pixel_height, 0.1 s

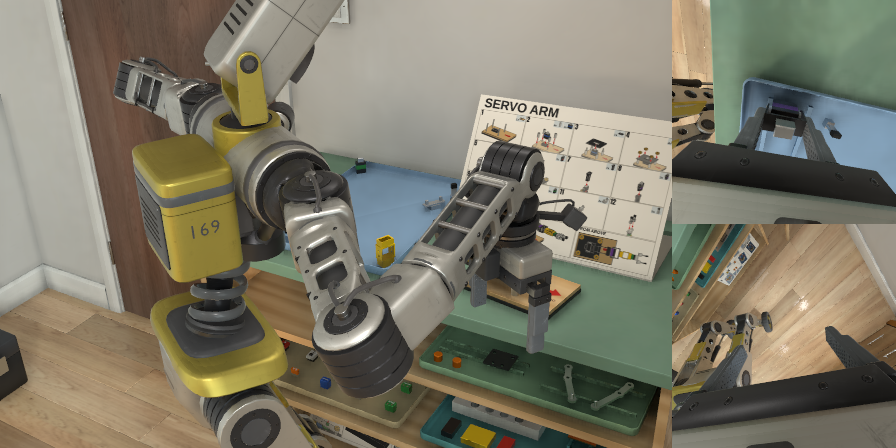R 182 627 912, 0 100 0, 44 0 -90, 110. L -154 820 1637, 0 100 0, 54 0 84, 50. Base. Camera 876, -3 46 89, 100 6 0

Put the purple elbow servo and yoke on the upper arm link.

R505318249 L285210057500500500487 B500500500
